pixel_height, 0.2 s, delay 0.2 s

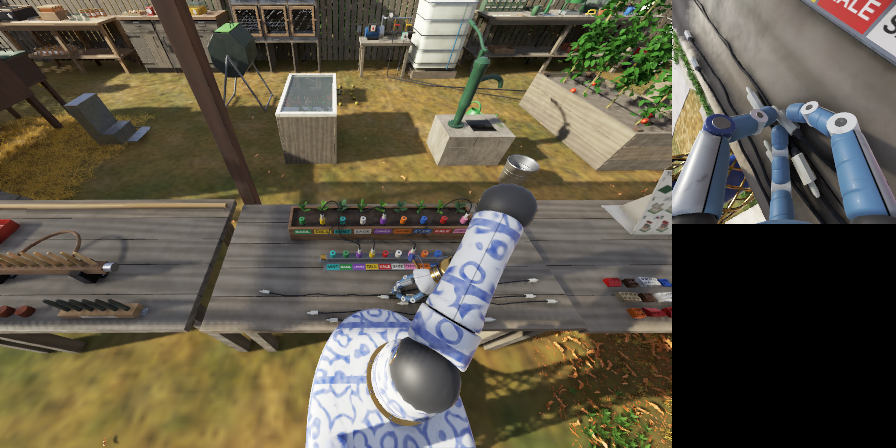R 231 812 330, -70 71 -8, 71 70 9, 13, tips 0 -17 146, 15 3 146, -12 1 143. Base. Head 0 51. Camera 826, 0 78 63, 100 0 0

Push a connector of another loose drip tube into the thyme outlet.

R396291009500500500511t500494500i495505500m501507502 B500500500 E500500
